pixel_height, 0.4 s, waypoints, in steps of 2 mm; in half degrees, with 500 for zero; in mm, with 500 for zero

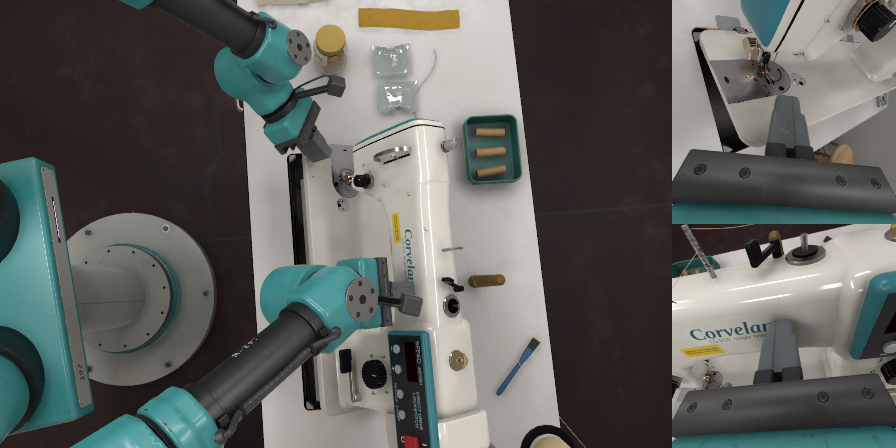R 101 840 2, 74 67 5, 8 0 -100, 0. L -22 946 238, 56 63 -54, -25 -50 -83, 0. Camera 1834, 1 99 12, 100 -1 0

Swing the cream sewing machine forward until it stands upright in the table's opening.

R400289497500500500501 L322162479522487487500
